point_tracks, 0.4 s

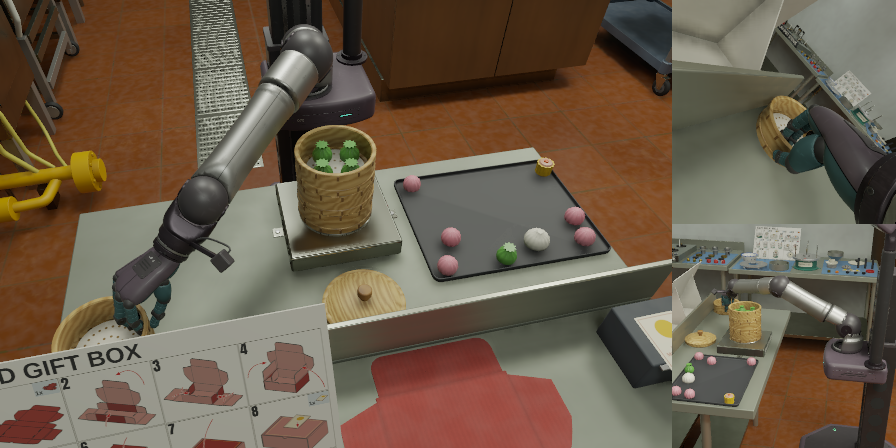R -318 168 853, -18 78 59, -72 31 -62, 5, tips 16 33 125, 21 55 126, 4 53 124, -12 50 123, -27 56 109. Base. Camera 775, 0 -69 -72
0: (141.3, 271.3, 0.781)
1: (151.8, 320.4, 0.861)
2: (137.3, 327.0, 0.845)
3: (0.016, 0.033, 0.125)
4: (0.021, 0.055, 0.126)
5: (0.004, 0.053, 0.124)
6: (-0.012, 0.050, 0.123)
7: (-0.027, 0.056, 0.109)
base: (0.000, 0.000, 0.000)

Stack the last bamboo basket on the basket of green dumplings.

0: (141.2, 261.0, 0.769)
1: (150.3, 312.5, 0.846)
2: (138.7, 317.6, 0.834)
3: (0.017, 0.056, 0.116)
4: (0.020, 0.040, 0.120)
5: (0.004, 0.050, 0.123)
6: (-0.012, 0.046, 0.121)
7: (-0.028, 0.053, 0.109)
